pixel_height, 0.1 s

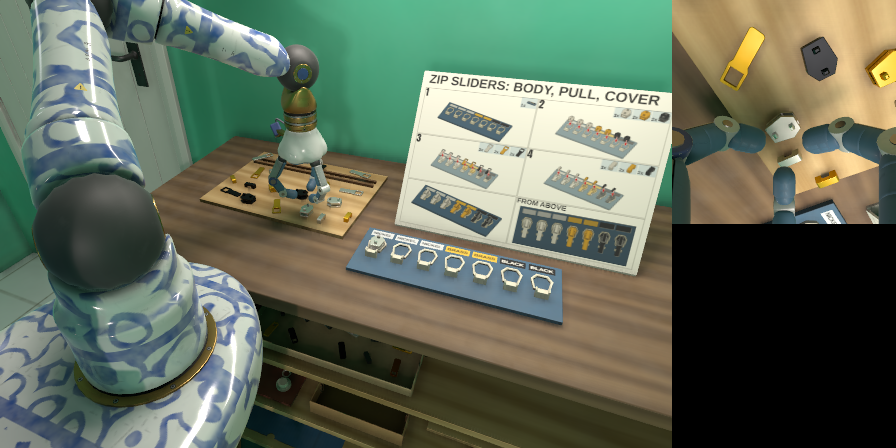R -68 447 746, 0 100 1, 99 0 15, 32, tips 0 -24 132, 21 12 132, -21 12 133. Base. Camera 496, -1 57 82, 100 2 0

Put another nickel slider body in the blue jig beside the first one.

R305202033500511500501t500500500i500500500m500500500
